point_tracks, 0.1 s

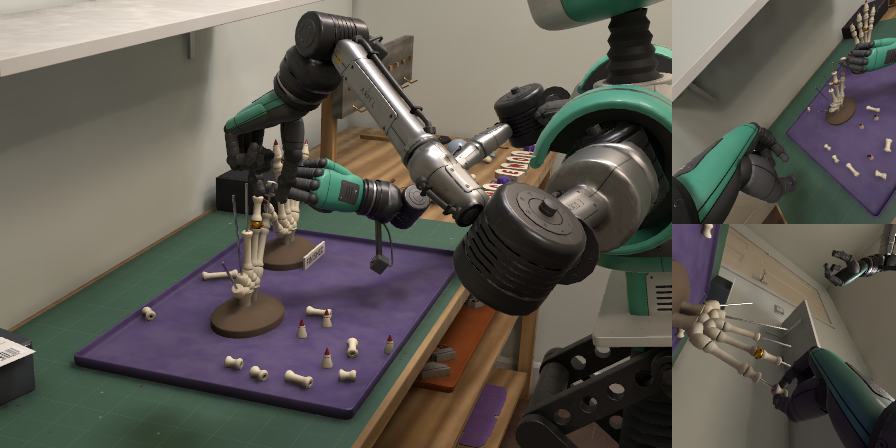R -98 -56 1610, -94 -14 31, -29 -15 -94, 1, tips 15 36 124, 16 58 125, 7 45 63, -10 43 56, -22 42 51. L -80 -43 1226, -2 95 31, 77 22 -59, 10, tips 15 -29 125, 15 -65 126, 6 -43 74, -10 -41 66, -22 -39 60. Base. Camera 644, 3 -95 -31
0: (344.6, 198.3, 1.572)
1: (276.1, 189.4, 1.619)
2: (271.5, 187.0, 1.600)
3: (0.015, 0.036, 0.124)
4: (0.016, 0.058, 0.125)
5: (0.007, 0.045, 0.063)
6: (-0.010, 0.043, 0.056)
7: (-0.022, 0.042, 0.051)
10: (269.4, 89.7, 1.188)
11: (278.2, 189.8, 1.217)
12: (260.0, 185.0, 1.235)
13: (0.015, -0.029, 0.125)
14: (0.015, -0.065, 0.126)
15: (0.006, -0.043, 0.074)
16: (-0.010, -0.041, 0.066)
17: (-0.022, -0.039, 0.060)
base: (0.000, 0.000, 0.000)

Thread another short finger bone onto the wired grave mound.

0: (343.6, 201.9, 1.572)
1: (275.1, 192.9, 1.619)
2: (270.7, 190.6, 1.600)
3: (0.016, 0.044, 0.121)
4: (0.017, 0.051, 0.122)
10: (269.3, 89.7, 1.188)
11: (278.3, 189.9, 1.217)
12: (259.8, 185.0, 1.235)
16: (-0.010, -0.040, 0.066)
17: (-0.021, -0.039, 0.060)
